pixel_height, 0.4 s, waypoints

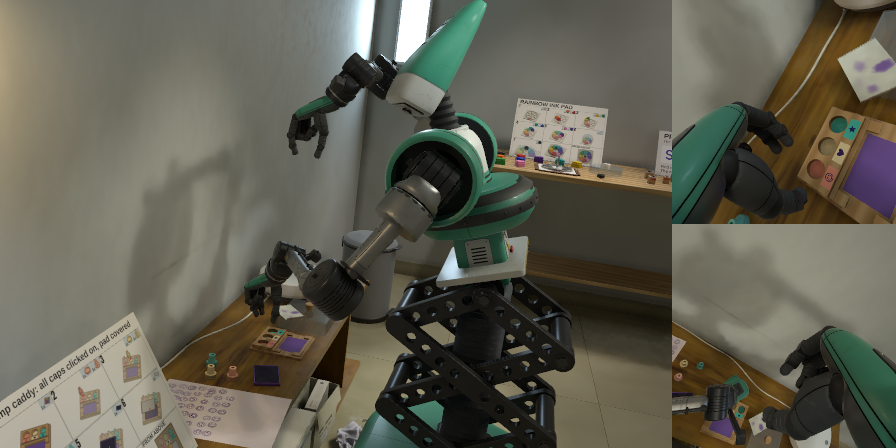R -43 279 1579, 0 100 0, -96 0 29, 24, tips 15 19 125, 15 74 126, 7 43 74, -10 40 66, -22 39 60. L -112 731 1653, 4 100 -3, 67 -4 -74, 46, tips 15 -14 125, 24 -75 126, 6 -75 126, -10 -40 66, -22 -39 60. Base. Camera 831, 3 27 96, 100 -10 0

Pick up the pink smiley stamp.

R305150553500500500499t500500499i501500500m500500500r500499500l500500500 L248331093499489500494t500495500i500502500m500503500r500499500l501500500 B500500500
